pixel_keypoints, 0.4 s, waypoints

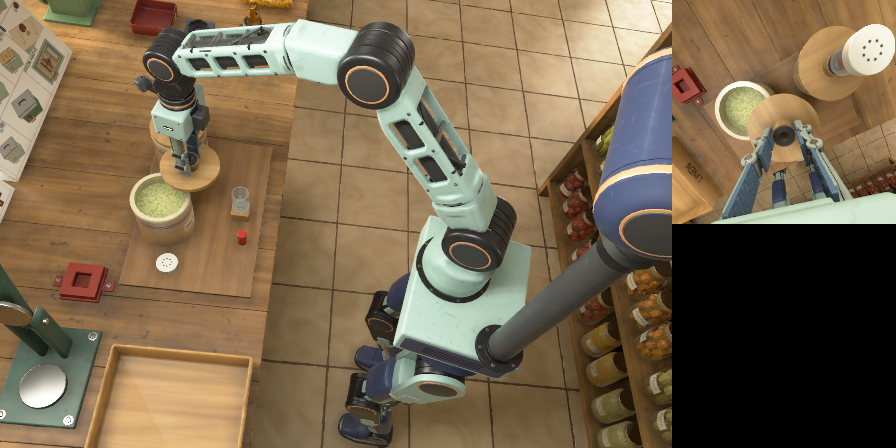R -302 -134 1142, -12 49 86, 28 -82 50, 36. Base. Camera 1147, 12 -49 -86

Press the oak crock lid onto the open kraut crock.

R325363482332424492336413476 B500500500
